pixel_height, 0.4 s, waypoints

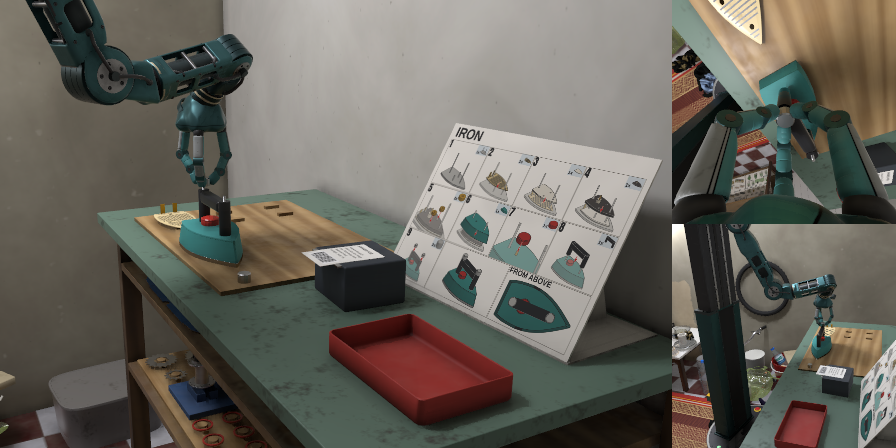R -255 296 1417, 0 100 0, 88 0 -48, 17, tips 0 -15 152, 15 9 153, -16 9 152. Base. Camera 440, 0 26 96, 100 -1 0

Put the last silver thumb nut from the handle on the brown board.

R185176141500518500485t500510496i483491491m516492492 B500500500
